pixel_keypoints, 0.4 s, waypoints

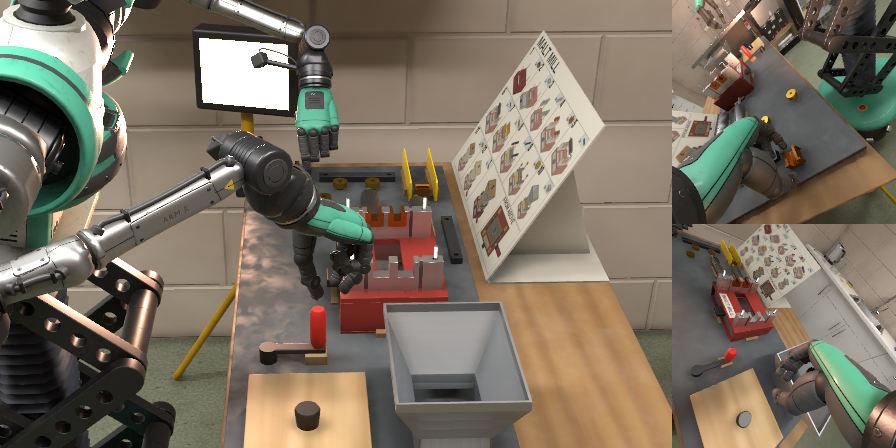R -9 71 1218, -1 87 49, 80 -29 52, 18, tips 15 31 124, 23 63 125, 6 64 125, -10 40 66, -21 39 60. L -52 -110 1888, -1 87 49, -4 -49 87, 24, tips 15 -20 124, 15 -73 125, 6 -44 74, -10 -40 66, -21 -39 60. Base. Camera 858, 0 -87 -49

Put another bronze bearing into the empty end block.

R492454500477596499505579501t500501500r500500500l499500500 L471321501471405500471419502t500496500i499504500m500500499r500500500l500499499
